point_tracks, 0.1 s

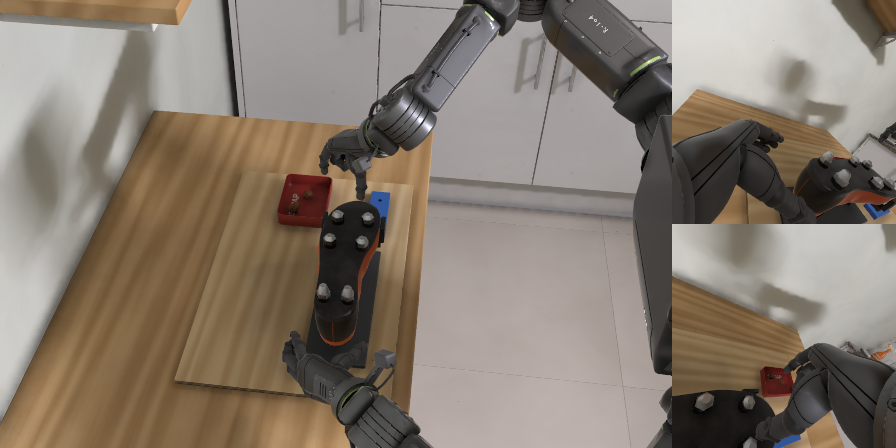R 10 -69 1402, -6 71 70, -71 -53 47, 46, tips 13 -1 104, 13 79 105, 5 36 62, -9 34 55, -18 33 50. L -12 170 1244, 14 -38 91, 99 9 -11, 81, tips 12 10 103, 18 -89 104, 3 -90 106, -11 -90 102, -23 -86 87. Base. Camera 1118, 0 -73 -68
0: (346.5, 121.1, 1.318)
1: (356.1, 190.5, 1.386)
2: (326.8, 169.8, 1.418)
3: (0.013, -0.001, 0.104)
4: (0.013, 0.079, 0.105)
5: (0.005, 0.036, 0.062)
6: (-0.009, 0.034, 0.055)
7: (-0.018, 0.033, 0.050)
10: (313.4, 388.5, 1.134)
11: (361.7, 345.8, 1.238)
12: (292.0, 338.2, 1.249)
13: (0.012, 0.010, 0.103)
14: (0.018, -0.089, 0.104)
15: (0.003, -0.090, 0.106)
16: (-0.011, -0.090, 0.102)
17: (-0.023, -0.086, 0.087)
base: (0.000, 0.000, 0.000)

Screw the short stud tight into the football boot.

0: (355.5, 109.9, 1.311)
1: (362.1, 178.2, 1.385)
2: (327.3, 158.8, 1.407)
3: (0.013, -0.002, 0.104)
4: (0.013, 0.080, 0.105)
5: (0.005, 0.036, 0.061)
7: (-0.018, 0.033, 0.049)
10: (309.7, 385.3, 1.090)
11: (359.4, 350.0, 1.199)
12: (287.5, 342.1, 1.210)
13: (0.012, 0.010, 0.104)
17: (-0.023, -0.088, 0.086)
